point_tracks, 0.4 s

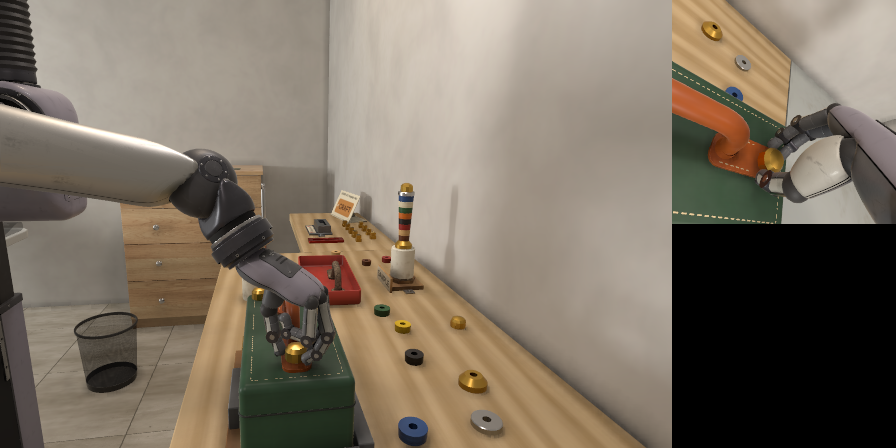R -42 135 443, -2 98 21, 97 7 -23, 20, tips 13 20 104, 20 53 106, 5 52 105, -8 34 56. Base. Camera 1168, 2 -98 -21
0: (296.1, 240.1, 0.417)
1: (278.9, 345.0, 0.448)
2: (314.4, 350.1, 0.438)
3: (0.013, 0.020, 0.104)
4: (0.020, 0.053, 0.106)
5: (0.005, 0.052, 0.105)
6: (-0.008, 0.034, 0.056)
base: (0.000, 0.000, 0.000)

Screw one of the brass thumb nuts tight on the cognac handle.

0: (295.6, 240.3, 0.418)
1: (286.2, 345.9, 0.446)
2: (305.8, 349.2, 0.441)
3: (0.014, 0.036, 0.100)
4: (0.019, 0.044, 0.102)
5: (0.005, 0.045, 0.102)
6: (-0.008, 0.034, 0.053)
